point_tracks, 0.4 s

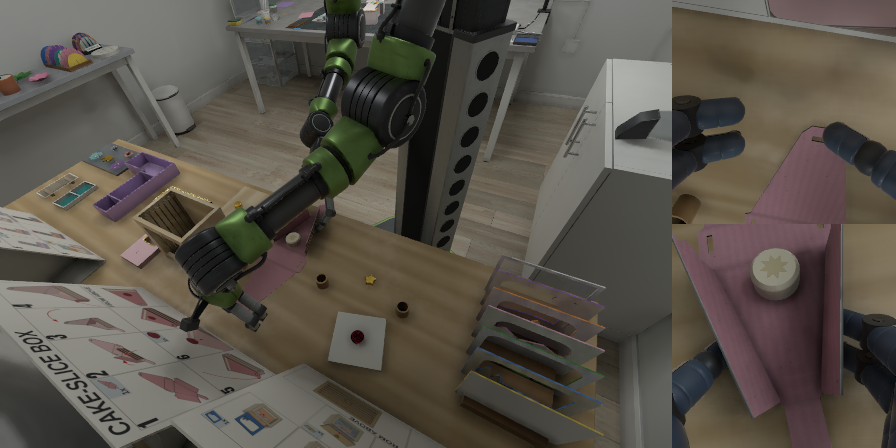R -74 -9 790, -35 92 18, -79 -40 47, 59, tips 0 -38 146, 12 39 147, -12 37 147. L -190 189 618, 21 68 71, -87 -21 45, 45, tips 0 32 129, 12 -31 130, -12 -31 130. Base. Camera 593, -10 -67 -74
0: (322.6, 176.2, 0.768)
1: (318.2, 225.6, 0.771)
2: (295.9, 213.9, 0.808)
3: (0.000, -0.038, 0.146)
4: (0.012, 0.039, 0.147)
5: (-0.012, 0.037, 0.147)
10: (213.4, 284.0, 0.533)
11: (230.9, 309.9, 0.633)
12: (254.2, 321.0, 0.603)
13: (0.000, 0.032, 0.129)
14: (0.012, -0.031, 0.130)
15: (-0.012, -0.031, 0.130)
base: (0.000, 0.000, 0.000)

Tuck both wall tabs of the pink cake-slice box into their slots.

0: (323.0, 175.9, 0.769)
1: (318.3, 225.1, 0.772)
2: (296.5, 213.6, 0.808)
3: (0.000, -0.037, 0.146)
4: (0.012, 0.037, 0.147)
5: (-0.012, 0.038, 0.147)
10: (217.4, 284.8, 0.543)
11: (233.4, 310.8, 0.642)
12: (256.9, 321.5, 0.612)
13: (0.000, 0.033, 0.130)
